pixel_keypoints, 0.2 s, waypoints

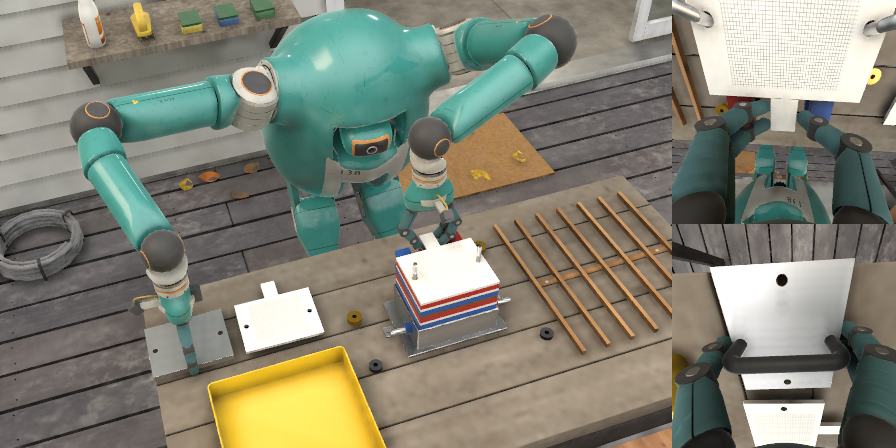R -279 219 1452, 5 74 67, -31 -63 72, 118, tips 0 -67 146, 12 69 147, -12 69 147. L 174 27 1452, 7 73 68, -95 26 -17, 29, tips 0 23 145, 12 -23 146, -12 -22 147. Base. Camera 1146, -5 -73 -68

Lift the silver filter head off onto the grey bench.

R340608500359715498345631501t500497501i500503501m500503501 L591448500581524500601516500t500496500i500504500m500505500 B500500500
